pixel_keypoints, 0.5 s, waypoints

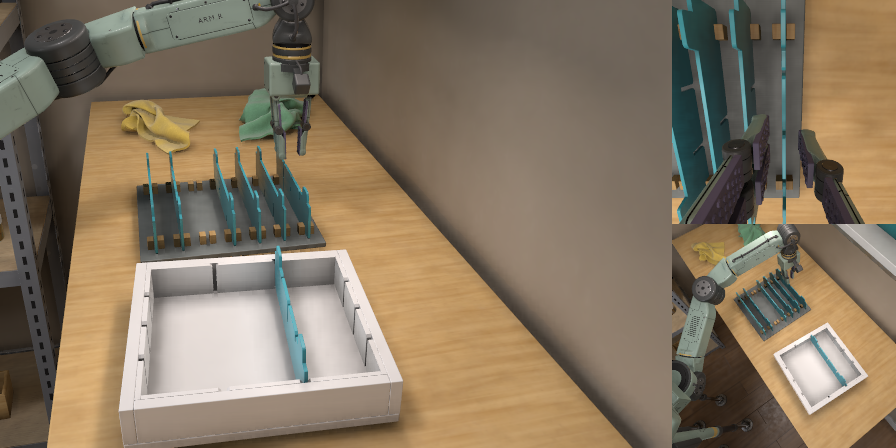R -78 -137 1170, -4 89 45, 96 -8 25, 24. Camera 1379, 4 -89 -45

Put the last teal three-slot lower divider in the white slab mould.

R455331524442431523466427523
